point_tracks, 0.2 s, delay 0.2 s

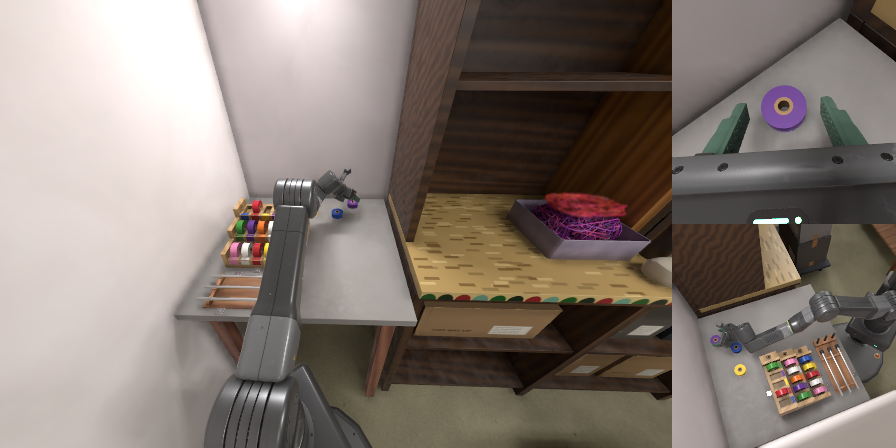R 73 -131 1105, 44 18 88, 80 36 -47, 72. Base. Camera 619, 0 -80 -60
0: (339.6, 188.9, 0.999)
1: (342.1, 193.7, 1.127)
2: (357.8, 199.3, 1.083)
base: (0.000, 0.000, 0.000)

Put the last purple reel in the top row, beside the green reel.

0: (340.0, 194.5, 1.023)
1: (343.6, 196.0, 1.150)
2: (358.9, 201.8, 1.106)
